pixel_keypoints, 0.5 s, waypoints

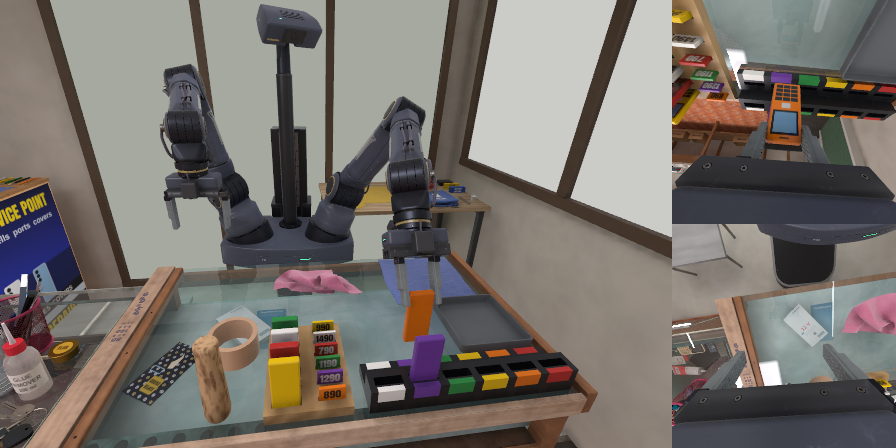R -325 -2 752, -2 92 40, 100 -1 8, 110. L 149 131 546, 6 98 -19, 99 -3 13, 45. Base. Camera 1405, 2 -92 -40

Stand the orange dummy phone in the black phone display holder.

R358425500338498500393497500 L651517475678618473646622474 B500500500
